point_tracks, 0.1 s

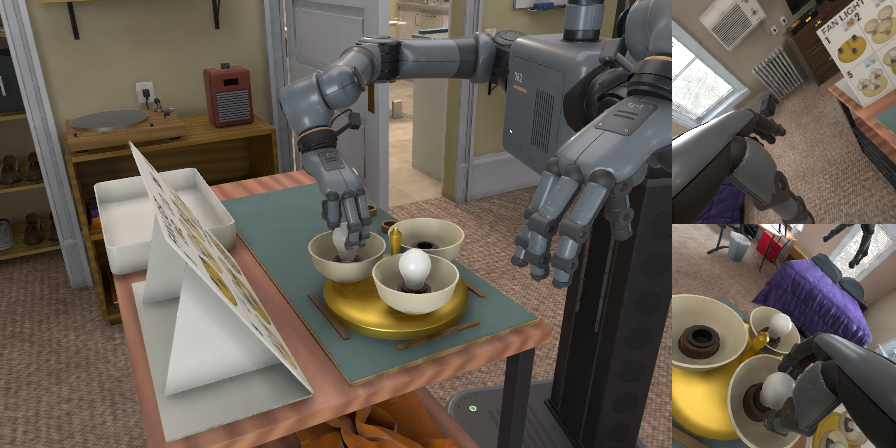R 16 12 930, 3 91 41, 42 36 -83, 53, tips 16 12 124, 27 81 125, 6 81 125, -13 40 67. L 225 17 528, 4 91 41, 88 -23 42, 96, tips 17 13 122, 29 -106 123, 6 -107 125, -18 -107 121. Camera 518, -3 -91 -41
0: (342.7, 159.6, 0.881)
1: (335.4, 222.1, 0.961)
2: (355.0, 238.6, 0.900)
3: (0.016, 0.012, 0.124)
4: (0.027, 0.081, 0.125)
5: (0.006, 0.081, 0.125)
6: (-0.013, 0.040, 0.067)
10: (597.9, 113.0, 0.479)
11: (620.0, 226.9, 0.552)
12: (531.9, 257.1, 0.504)
13: (0.017, 0.013, 0.122)
14: (0.029, -0.106, 0.123)
15: (0.006, -0.107, 0.125)
16: (-0.018, -0.107, 0.121)

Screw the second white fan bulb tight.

0: (343.5, 160.1, 0.881)
1: (328.7, 225.2, 0.952)
2: (363.4, 236.4, 0.908)
4: (0.027, 0.082, 0.125)
10: (599.1, 114.2, 0.478)
11: (621.0, 228.0, 0.552)
12: (532.9, 258.4, 0.503)
